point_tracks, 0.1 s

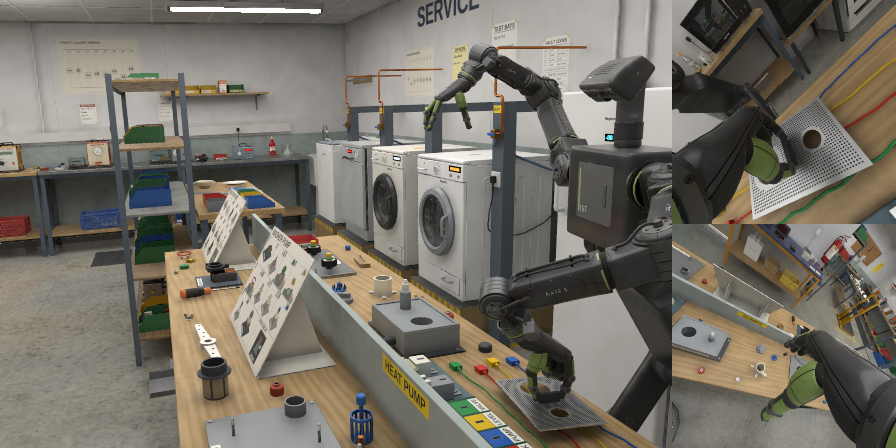R 329 -286 1678, 3 98 20, -100 5 -8, 96, tips 15 -12 123, 21 106 124, 4 106 125, -13 107 122, -28 104 102. L 414 328 1115, 3 98 20, -99 6 -12, 22, tips 15 -21 124, 15 -70 125, 6 -45 63, -10 -42 56, -22 -41 51. Base. Camera 600, -3 -98 -20
0: (448.1, 82.6, 1.654)
1: (467.4, 124.2, 1.682)
2: (428.3, 125.7, 1.673)
3: (0.015, -0.012, 0.123)
4: (0.021, 0.106, 0.124)
5: (0.004, 0.106, 0.125)
6: (-0.013, 0.107, 0.122)
7: (-0.028, 0.104, 0.102)
10: (551.5, 333.9, 1.092)
11: (538.8, 393.3, 1.113)
12: (559.2, 391.3, 1.118)
13: (0.015, -0.021, 0.124)
14: (0.015, -0.070, 0.125)
15: (0.006, -0.045, 0.063)
16: (-0.010, -0.042, 0.056)
17: (-0.022, -0.041, 0.051)
base: (0.000, 0.000, 0.000)

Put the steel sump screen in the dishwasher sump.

10: (551.5, 334.0, 1.093)
11: (542.5, 393.1, 1.114)
12: (555.6, 391.8, 1.118)
13: (0.016, -0.038, 0.120)
14: (0.017, -0.052, 0.120)
16: (-0.011, -0.042, 0.057)
17: (-0.021, -0.041, 0.051)
